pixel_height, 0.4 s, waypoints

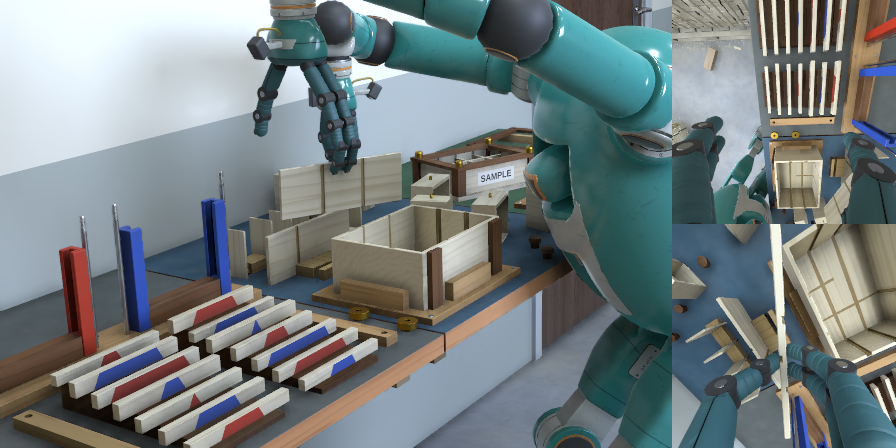R -15 401 1818, -1 100 0, 46 1 -89, 2, tips 0 -11 145, 12 8 146, -12 8 146. L -59 269 1434, 1 100 0, -75 1 66, 126, tips 0 75 145, 12 -74 147, -12 -74 147. Base. Camera 598, -1 27 96, 100 5 0

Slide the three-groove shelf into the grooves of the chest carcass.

R350152217500565500498t500520490i500484492m500484492 L300130327 B500500500
